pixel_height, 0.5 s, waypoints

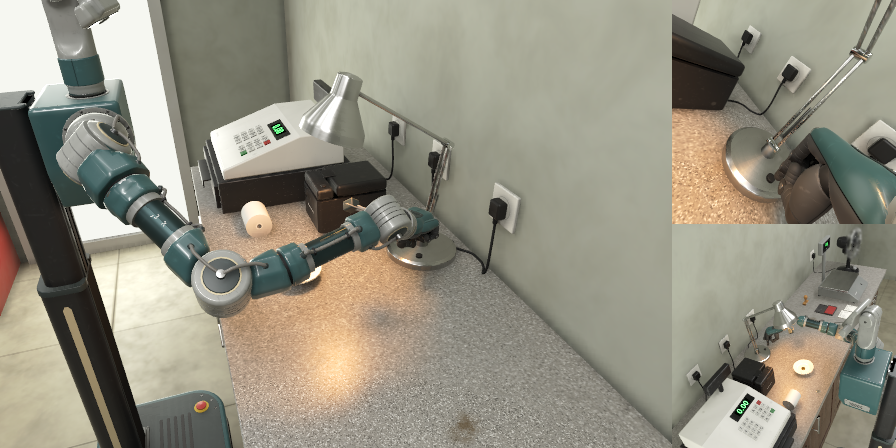R 164 611 957, 14 94 30, 58 -33 75, 0, tips 21 44 80, 17 49 125, 6 43 74, -10 40 66, -23 39 60. Camera 679, -1 50 87, 100 2 0

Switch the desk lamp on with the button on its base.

R385251101500500500500t500500500i500499500m500500500r500500501l500500500
